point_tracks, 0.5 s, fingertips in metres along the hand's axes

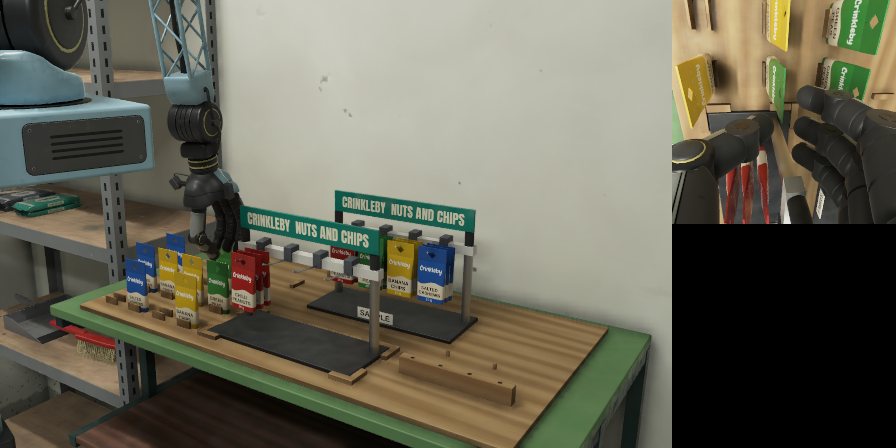R -249 47 1517, 11 90 42, 55 -40 73, 17, tips 0 -21 176, 30 19 178, 0 19 179, -30 19 178. Camera 614, 0 -96 -26
0: (208.7, 193.6, 1.467)
1: (213.0, 248.9, 1.503)
2: (224.7, 241.5, 1.531)
3 thumb: (0.000, -0.021, 0.176)
4 index: (0.030, 0.019, 0.178)
5 middle: (0.000, 0.019, 0.179)
6 ring: (-0.030, 0.019, 0.178)

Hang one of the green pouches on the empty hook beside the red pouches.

0: (213.8, 200.4, 1.484)
1: (214.6, 256.1, 1.512)
2: (226.7, 249.8, 1.541)
3 thumb: (0.000, -0.022, 0.176)
